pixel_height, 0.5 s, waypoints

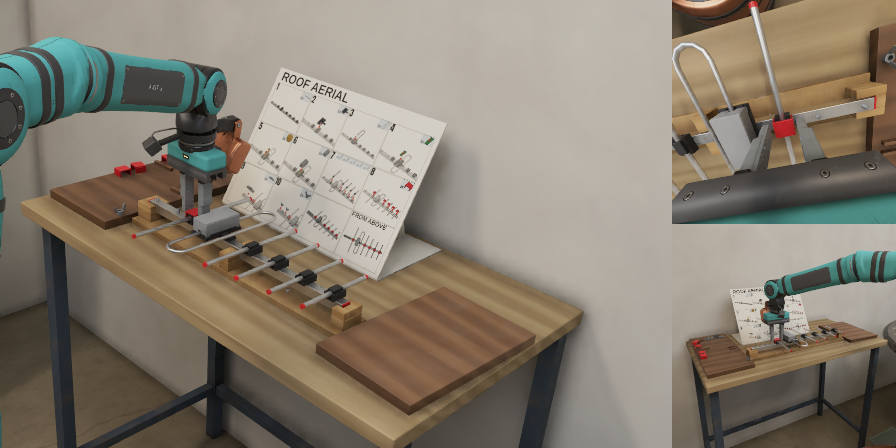R -201 657 1430, 0 100 0, -73 0 68, 35. Camera 731, 3 42 91, 100 -8 0

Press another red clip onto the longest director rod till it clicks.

R177171118500503500500
